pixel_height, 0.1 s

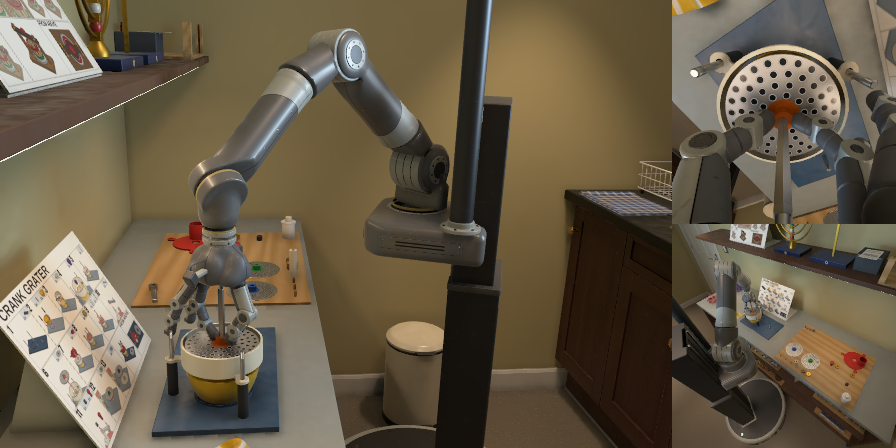R -200 531 1076, -1 100 0, -90 -1 43, 17, tips 0 -22 175, 30 95 176, 0 18 177, -30 96 176. Base. Camera 672, 1 28 96, 100 -3 0

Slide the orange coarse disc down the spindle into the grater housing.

R221330142500500500503t500498500i500500500m500502500r500500500 B500500500
